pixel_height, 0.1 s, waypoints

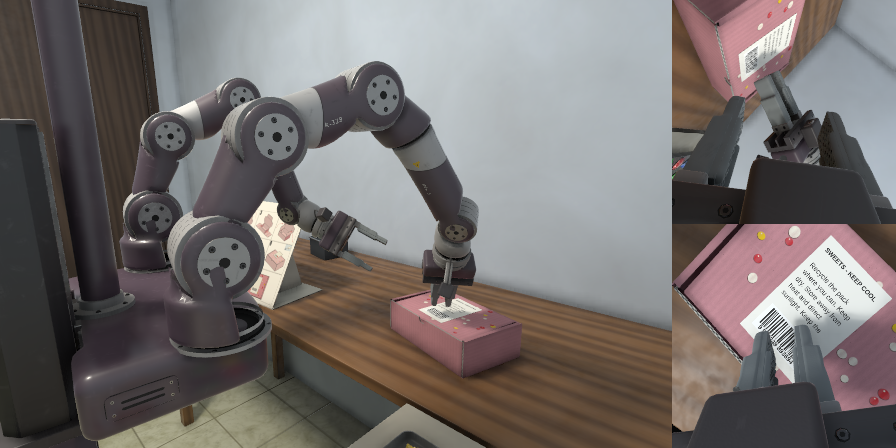R 214 332 792, 2 86 51, 99 5 -12, 18. L 82 256 881, 85 45 -28, 52 -82 25, 60. Base. Camera 446, -1 20 98, 100 3 0

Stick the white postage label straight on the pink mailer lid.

R449289145500501500527 L373253190500500500500 B500499500
